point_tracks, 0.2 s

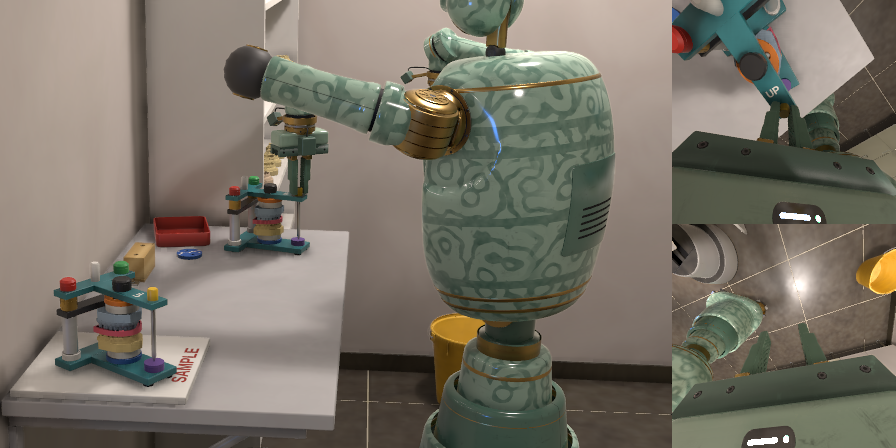R 246 -215 2388, -3 97 26, 16 -25 95, 40. L -77 -75 2055, -3 96 27, 88 -10 45, 13. Base. Camera 1486, 3 -96 -28
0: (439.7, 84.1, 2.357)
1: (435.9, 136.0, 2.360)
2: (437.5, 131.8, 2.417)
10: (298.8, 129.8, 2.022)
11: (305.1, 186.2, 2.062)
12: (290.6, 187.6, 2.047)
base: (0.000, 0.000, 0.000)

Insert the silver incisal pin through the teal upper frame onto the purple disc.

0: (439.6, 84.1, 2.357)
1: (435.9, 136.0, 2.360)
2: (437.4, 131.8, 2.417)
10: (298.6, 130.0, 2.022)
11: (307.9, 186.1, 2.066)
12: (287.3, 188.1, 2.044)
